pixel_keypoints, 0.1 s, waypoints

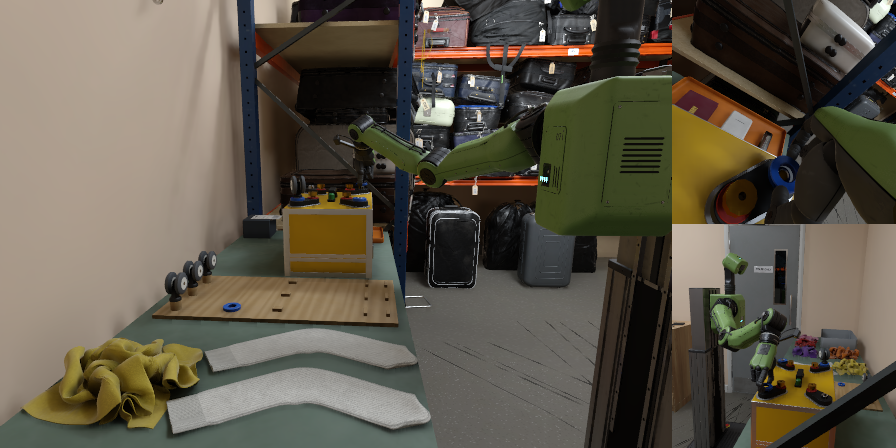R 89 -130 1439, 1 98 20, 20 -20 96, 20, tips 17 22 107, 17 71 107, 6 45 63, -10 44 55. Base. Camera 391, 0 -98 -20

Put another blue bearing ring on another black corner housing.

R525394501524447506524446496t500505498i501494498m500500500r500500500 B500500500
